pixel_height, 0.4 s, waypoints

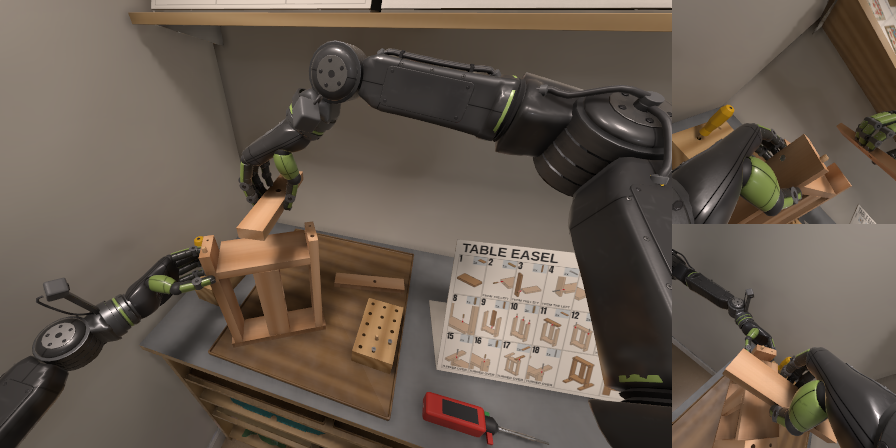R -107 251 385, -4 100 -2, -98 -3 17, 34, tips 14 22 124, 21 71 125, 5 71 126, -12 71 122, -28 67 110. L -242 387 363, 97 0 22, 22 1 -97, 53, tips 15 -14 124, 21 -82 125, 4 -82 125, -13 -82 121, -27 -77 109. Base. Head -13 38. Camera 639, 0 61 79, 100 0 0

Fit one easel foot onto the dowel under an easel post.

R205219369500463500485t502540484i499478493m500488496r500493498l500499500 L209266252500500500485t504448479i499530493m501518496r500508499l500500500 B500500500
